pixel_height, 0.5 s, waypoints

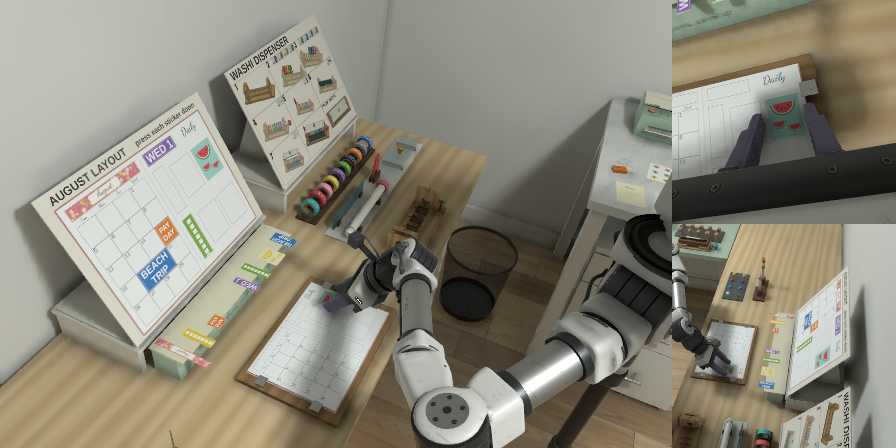R 57 876 800, -57 77 28, 43 0 90, 44. Camera 908, 4 65 76, 100 -7 0

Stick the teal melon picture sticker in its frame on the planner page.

R333293040500500500468
